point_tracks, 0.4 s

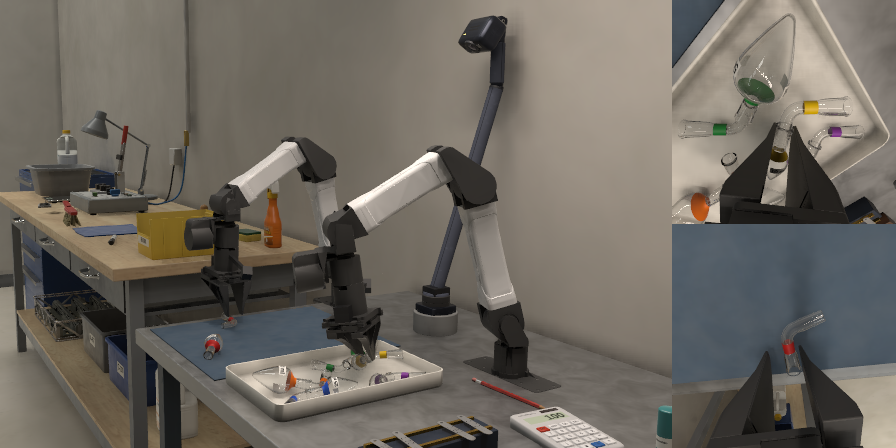R -235 200 1737, -4 98 20, -81 8 -58, 33. L 59 244 1406, 14 99 9, 91 -10 -40, 18. Camera 1331, 1 -99 -14
0: (234.3, 259.4, 1.713)
1: (243.5, 308.1, 1.753)
2: (223.2, 311.5, 1.722)
10: (357.4, 290.6, 1.396)
11: (375.9, 353.1, 1.399)
12: (356.9, 353.7, 1.414)

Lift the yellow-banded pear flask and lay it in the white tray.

0: (233.6, 267.5, 1.716)
1: (240.4, 316.3, 1.752)
2: (223.9, 319.0, 1.727)
10: (357.2, 300.3, 1.398)
11: (378.9, 362.8, 1.397)
12: (352.4, 363.2, 1.418)
